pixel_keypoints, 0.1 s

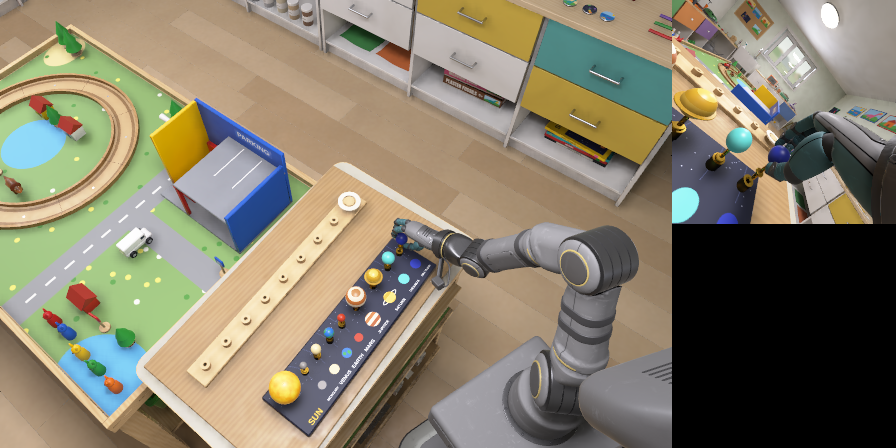R 152 36 1279, -31 20 93, -66 -74 -6, 23, tips 13 22 105, 18 56 106, 3 57 105. Base. Camera 1970, -4 -53 -85

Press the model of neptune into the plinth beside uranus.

R586511506567531505559518506t501512497i499491498m500496499 B500500500
